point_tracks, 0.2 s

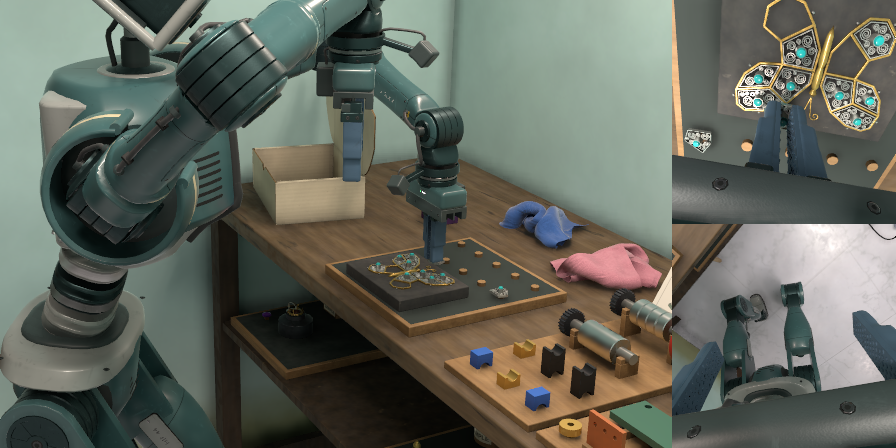R 21 -83 1367, -1 94 35, -4 35 -94, 110. L 158 46 1810, -1 94 35, -44 -32 84, 8. Base. Camera 1567, 1 -94 -35
0: (354.1, 58.1, 1.326)
1: (353.7, 140.6, 1.428)
2: (350.7, 171.4, 1.306)
10: (435.7, 181.1, 1.769)
11: (428.2, 248.8, 1.822)
12: (437.1, 254.6, 1.799)
base: (0.000, 0.000, 0.000)

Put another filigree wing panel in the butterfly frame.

0: (354.2, 58.1, 1.326)
1: (353.8, 140.6, 1.428)
2: (350.7, 171.4, 1.306)
10: (418.9, 185.4, 1.747)
11: (409.5, 254.6, 1.797)
12: (421.8, 258.9, 1.781)
